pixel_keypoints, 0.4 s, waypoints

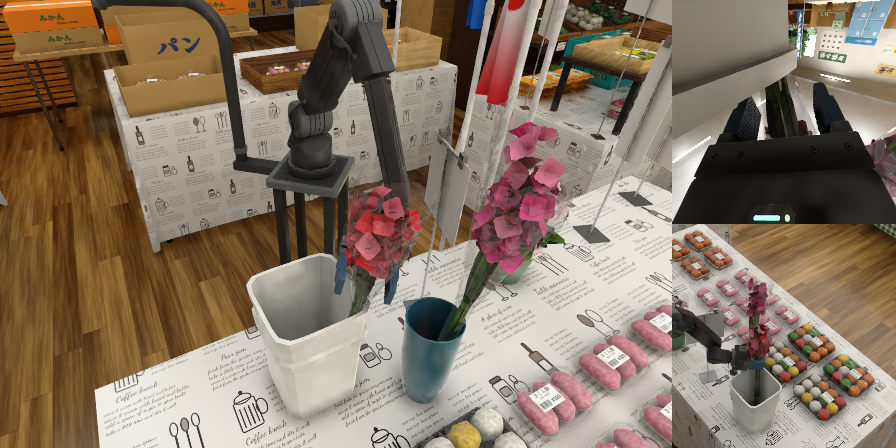R 44 94 626, -13 68 -72, 98 21 2, 66. Camera 736, 0 -81 -59

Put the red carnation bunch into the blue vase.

R538392362505464343564487358
